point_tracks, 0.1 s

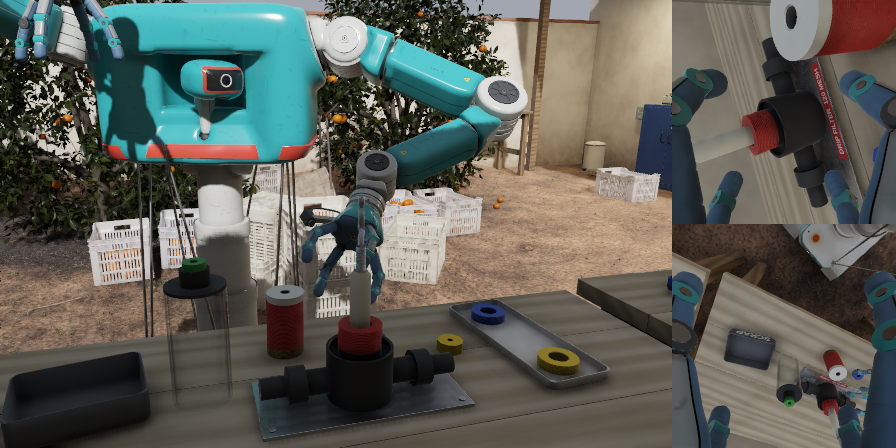R -389 -250 782, 0 96 27, 100 1 -5, 126, tips 0 -73 123, 72 0 123, 0 72 123, -72 0 123. L 6 76 767, -29 72 -63, -55 41 73, 97, tips 0 55 123, 56 0 123, 0 -56 123, -55 0 124. Base. Camera 386, 0 -97 -26
0: (57.1, -37.8, 0.750)
1: (20.3, 52.2, 0.786)
2: (117.5, 51.7, 0.779)
3: (0.000, -0.073, 0.123)
4: (0.072, 0.000, 0.123)
5: (0.000, 0.072, 0.123)
6: (-0.072, 0.000, 0.123)
10: (360.9, 216.1, 0.842)
11: (317.6, 289.1, 0.810)
12: (363.0, 261.2, 0.724)
13: (0.000, 0.055, 0.123)
14: (0.056, 0.000, 0.123)
15: (0.000, -0.056, 0.123)
16: (-0.055, 0.000, 0.124)
base: (0.000, 0.000, 0.000)

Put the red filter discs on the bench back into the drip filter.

0: (57.1, -37.9, 0.750)
1: (20.3, 52.1, 0.786)
2: (117.5, 51.7, 0.779)
10: (349.4, 231.7, 0.893)
11: (303.0, 296.4, 0.851)
12: (343.6, 266.1, 0.769)
13: (0.000, 0.056, 0.123)
16: (-0.056, 0.000, 0.124)
